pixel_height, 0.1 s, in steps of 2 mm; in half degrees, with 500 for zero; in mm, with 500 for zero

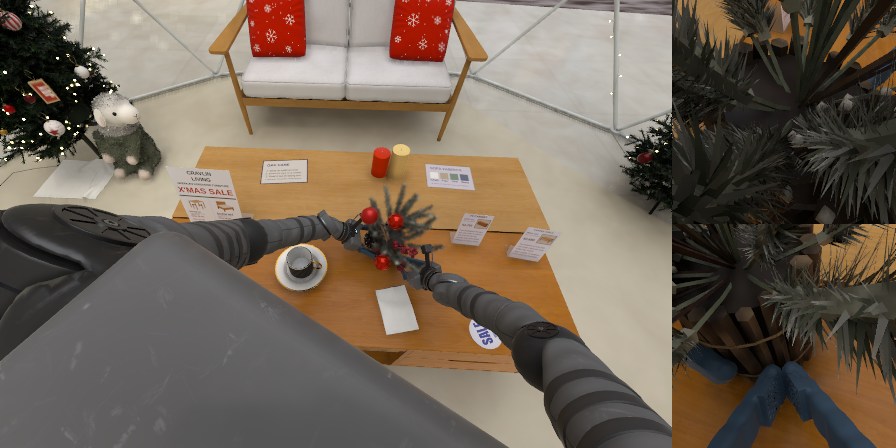R 223 878 438, -34 65 68, 90 1 44, 0. L 166 866 492, 82 57 4, 5 0 -100, 106. Camera 1414, 0 83 56, 100 0 0

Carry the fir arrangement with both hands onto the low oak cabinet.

R396258268500500500500 L382244275500500500492
